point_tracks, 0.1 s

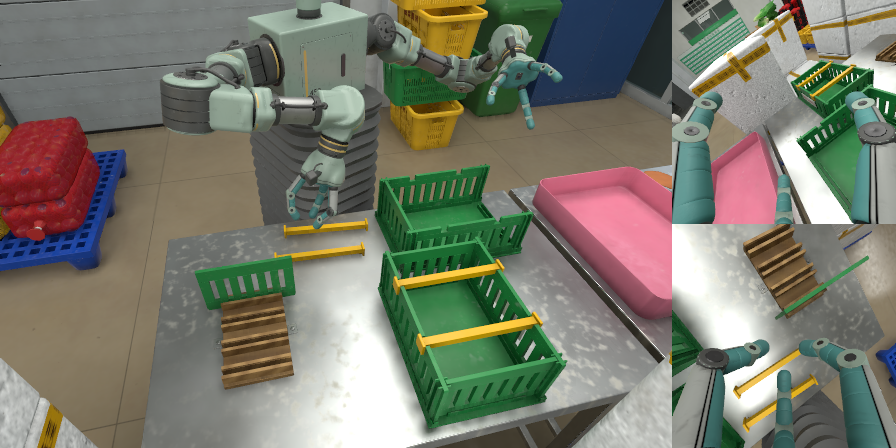R -58 -17 870, -31 86 41, -66 -51 56, 39, tips 0 -28 146, 24 14 146, -24 14 147. L 453 -293 952, -7 85 -52, -100 -5 4, 142, tips 0 82 147, 71 -41 147, -71 -41 147. Base. Camera 776, -1 -75 -67
0: (325.1, 164.9, 0.821)
1: (316.9, 222.2, 0.853)
2: (300.2, 208.8, 0.886)
3: (0.000, -0.028, 0.146)
4: (0.024, 0.014, 0.146)
5: (-0.024, 0.014, 0.147)
10: (515.7, 68.1, 1.015)
11: (490.0, 99.2, 0.955)
12: (558.9, 102.0, 0.949)
13: (0.000, 0.082, 0.147)
14: (0.071, -0.041, 0.147)
15: (-0.071, -0.041, 0.147)
base: (0.000, 0.000, 0.000)

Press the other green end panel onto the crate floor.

0: (300.5, 179.8, 0.785)
1: (284.2, 236.4, 0.820)
2: (275.4, 219.0, 0.861)
3: (0.000, -0.027, 0.147)
4: (0.023, 0.014, 0.146)
10: (515.7, 68.2, 1.015)
11: (490.0, 99.4, 0.955)
12: (558.9, 102.0, 0.949)
